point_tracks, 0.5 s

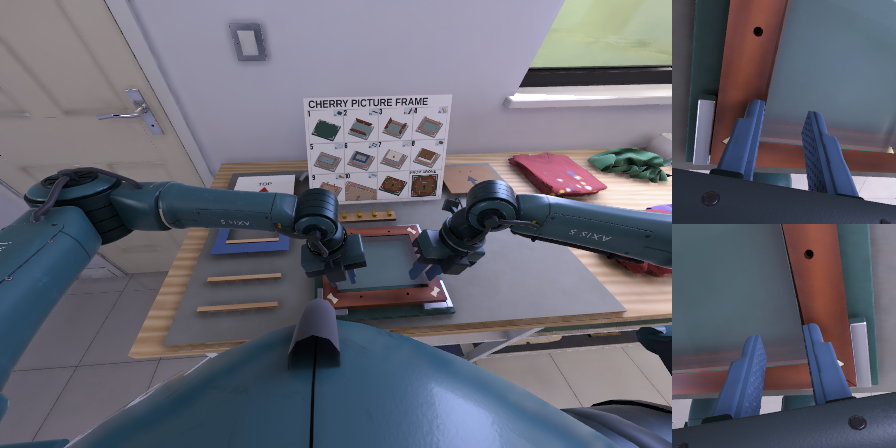R 188 108 488, -21 65 73, 98 10 19, 29. L 15 118 482, 21 63 75, 97 -21 -9, 29. Base. Head -4 48. Camera 1320, 0 -67 -74
0: (454.0, 239.9, 0.400)
1: (410.9, 272.1, 0.483)
2: (431.2, 273.4, 0.493)
10: (329.7, 247.4, 0.392)
11: (353.5, 275.8, 0.479)
12: (331.0, 280.1, 0.484)
base: (0.000, 0.000, 0.000)
head: (-0.068, 0.834)

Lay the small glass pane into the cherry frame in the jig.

0: (454.4, 234.4, 0.390)
1: (409.7, 268.7, 0.471)
2: (429.4, 270.3, 0.481)
10: (331.7, 241.7, 0.380)
11: (356.6, 271.9, 0.467)
12: (334.6, 276.3, 0.472)
